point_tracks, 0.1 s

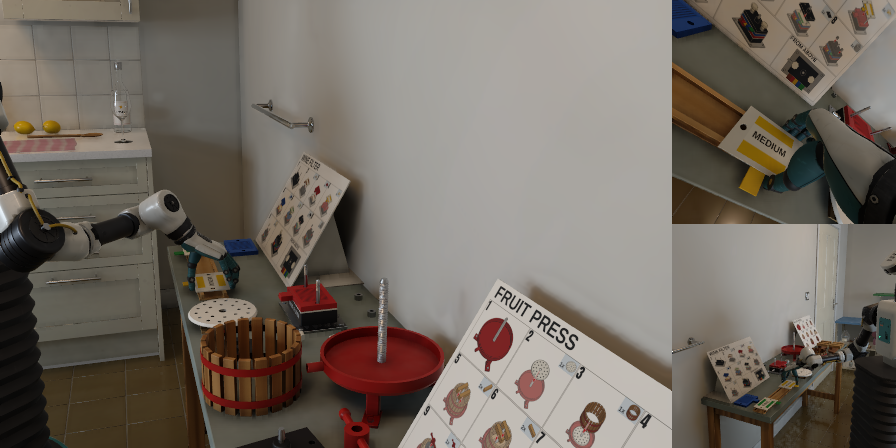R -299 142 1588, -1 96 28, 95 -8 29, 77, tips 16 2 125, 21 95 126, 4 93 126, -12 93 122, -27 90 109. Base. Camera 596, 1 -96 -27
0: (207.9, 234.2, 1.555)
1: (189.7, 284.2, 1.574)
2: (230.5, 280.0, 1.602)
3: (0.016, 0.002, 0.125)
4: (0.021, 0.095, 0.126)
5: (0.004, 0.093, 0.126)
6: (-0.012, 0.093, 0.122)
7: (-0.027, 0.090, 0.109)
base: (0.000, 0.000, 0.000)

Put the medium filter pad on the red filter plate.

0: (207.7, 232.8, 1.554)
1: (192.9, 282.5, 1.575)
2: (227.1, 279.0, 1.599)
3: (0.016, 0.011, 0.125)
4: (0.021, 0.091, 0.127)
5: (0.004, 0.087, 0.126)
6: (-0.012, 0.090, 0.122)
7: (-0.028, 0.091, 0.109)
